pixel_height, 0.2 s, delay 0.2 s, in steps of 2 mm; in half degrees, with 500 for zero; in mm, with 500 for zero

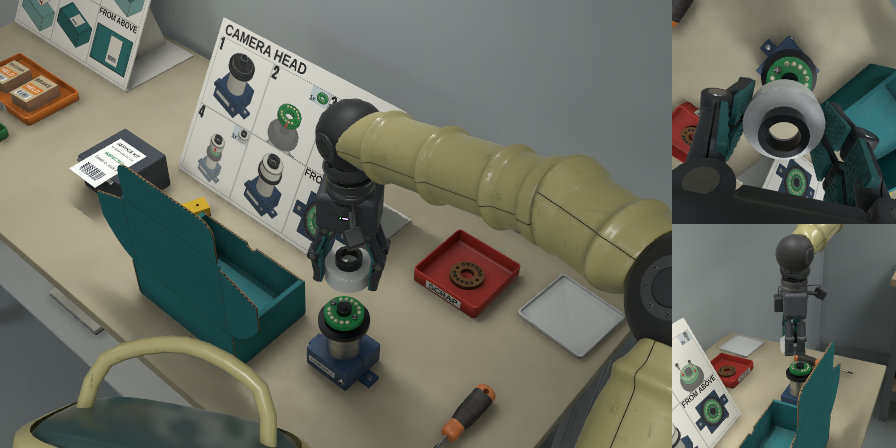R 23 855 792, 0 100 0, -97 0 23, 64. Camera 1832, 0 70 72, 100 -1 0

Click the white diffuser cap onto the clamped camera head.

R347273483500500500490
